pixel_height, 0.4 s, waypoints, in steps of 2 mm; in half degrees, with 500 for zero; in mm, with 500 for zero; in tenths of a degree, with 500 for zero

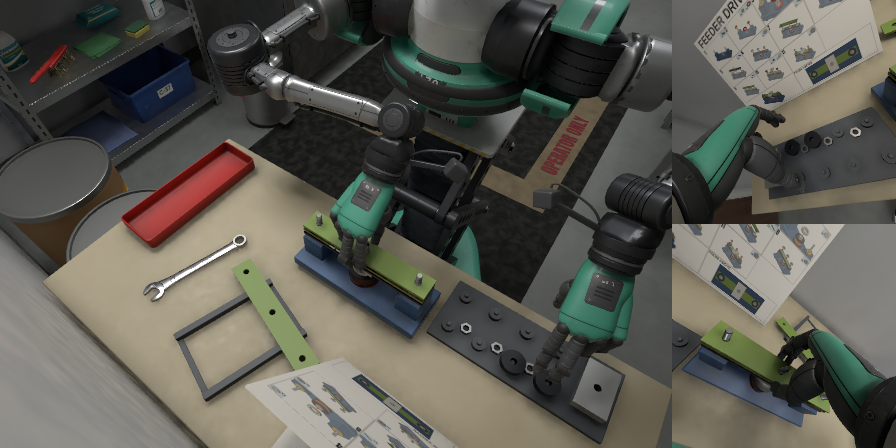R 33 594 386, 1 100 0, -60 1 -80, 35, tips 15 22 124, 24 71 126, 6 72 125, -10 40 60, -21 40 54. L 295 590 234, 0 100 0, 45 0 89, 96, tips 16 10 124, 24 -103 125, 7 -104 126, -10 -40 66, -21 -39 60. Base. Camera 1542, -2 80 60, 100 3 0

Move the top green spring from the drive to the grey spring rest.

R366246478500500500485t501517496i499490497m499492497r500501498l500501498 L553334476t500500501i500500500m500500500r500500500l500500500 B500500500
